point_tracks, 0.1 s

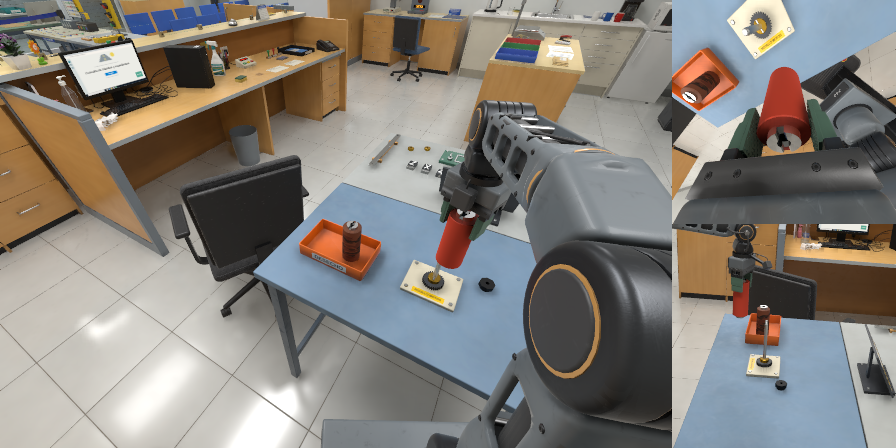R 242 -4 553, 0 75 67, 63 52 -58, 54. Base. Camera 694, 0 -74 -67
0: (483.4, 166.0, 0.474)
1: (445.3, 211.5, 0.575)
2: (479.5, 231.4, 0.532)
base: (0.000, 0.000, 0.000)

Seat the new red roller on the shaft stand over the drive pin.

0: (484.7, 150.4, 0.502)
1: (449.3, 197.9, 0.599)
2: (479.3, 211.8, 0.566)
